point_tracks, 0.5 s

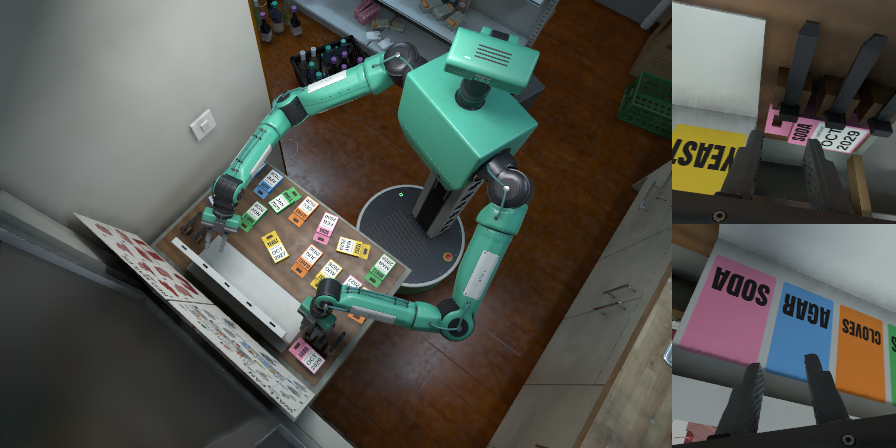R -390 72 1313, -33 85 42, 94 26 22, 34. L -89 342 1311, -32 68 66, 77 59 -23, 34. Base. Camera 1441, 1 -36 -93
0: (221.7, 213.3, 1.264)
1: (205.0, 243.2, 1.307)
2: (222.0, 247.4, 1.319)
10: (318.3, 309.6, 1.232)
11: (313.6, 335.1, 1.305)
12: (301.0, 324.3, 1.317)
base: (0.000, 0.000, 0.000)

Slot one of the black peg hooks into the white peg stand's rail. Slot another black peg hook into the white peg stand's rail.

0: (203.0, 207.2, 1.310)
1: (190.7, 231.0, 1.381)
2: (204.6, 238.3, 1.377)
10: (318.5, 309.8, 1.234)
11: (313.7, 335.3, 1.307)
12: (301.1, 324.5, 1.319)
